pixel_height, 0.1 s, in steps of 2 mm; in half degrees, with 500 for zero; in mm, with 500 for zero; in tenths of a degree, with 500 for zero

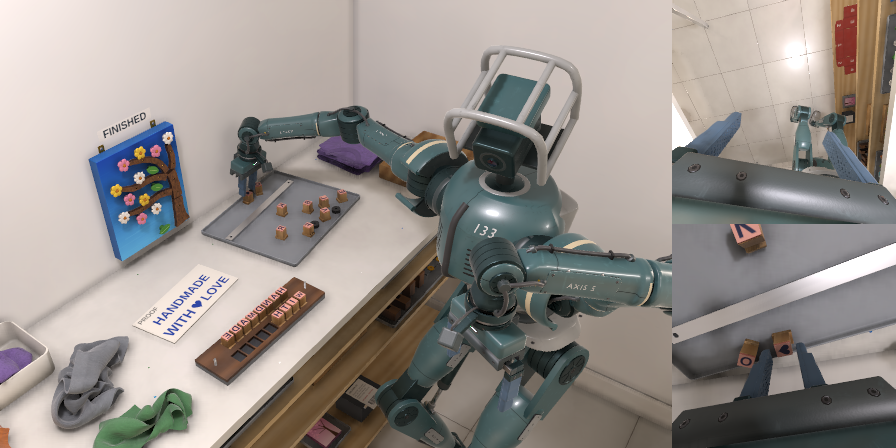R -283 1075 1666, -15 99 9, -55 -1 -83, 33. L 202 763 664, 0 100 0, -48 0 88, 110. Base. Camera 1927, -1 59 81, 100 1 0

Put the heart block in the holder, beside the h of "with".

R247192418 L478373582 B500500500
